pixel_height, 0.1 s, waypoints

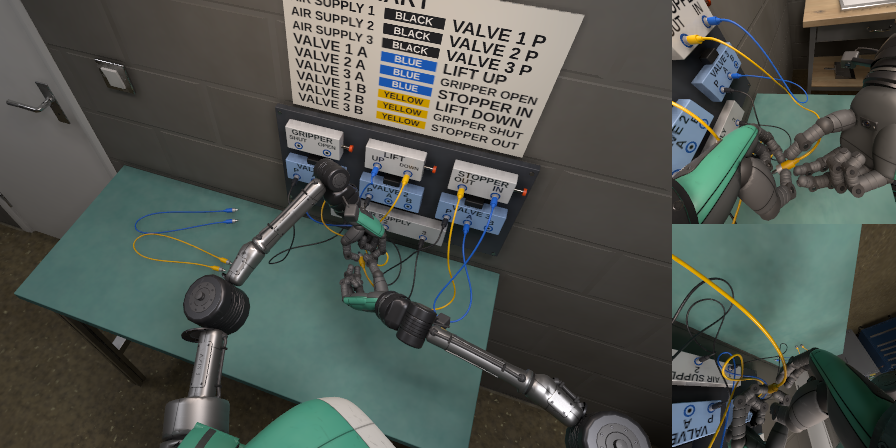R 47 860 525, -20 1 98, -57 81 -13, 28, tips 15 25 124, 24 68 126, 6 69 125, -10 40 66, -22 39 59. L 47 881 548, -21 89 -40, -94 -30 -16, 2, tips 18 -34 106, 18 -57 108, 6 -45 64, -10 -43 57, -22 -42 51. Base. Camera 1104, -1 80 59, 100 1 0

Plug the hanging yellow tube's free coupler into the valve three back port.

R363264236500500500500i500500500m500499501r500499500l500500499 L359261223499500499498t500497498i501504498m500500500r500500500l500500499 B500500500
